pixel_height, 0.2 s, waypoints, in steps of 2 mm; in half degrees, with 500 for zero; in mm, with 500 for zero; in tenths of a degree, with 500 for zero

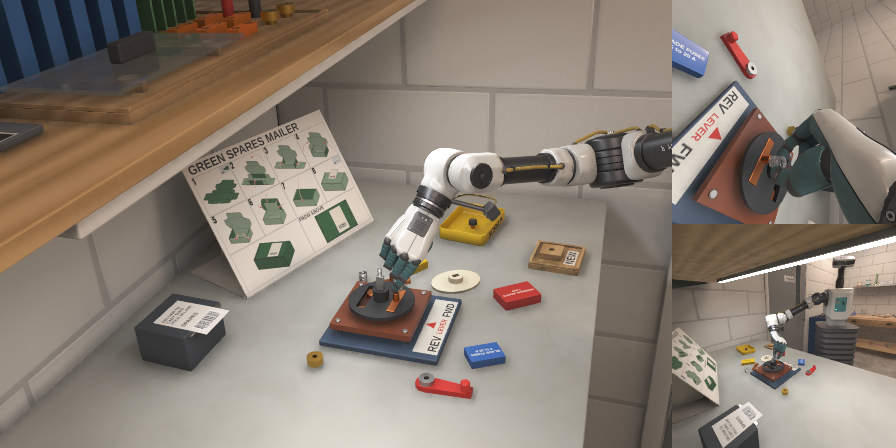R 63 663 1072, -39 91 16, -37 0 -93, 6, tips 15 31 124, 16 59 126, 6 45 63, -11 43 56, -22 41 51. Base. Camera 1620, -4 45 89, 100 8 0

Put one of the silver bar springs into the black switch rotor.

R398280479500500500494t501509498i501492497m500500500r500500500l500500500 B500500500
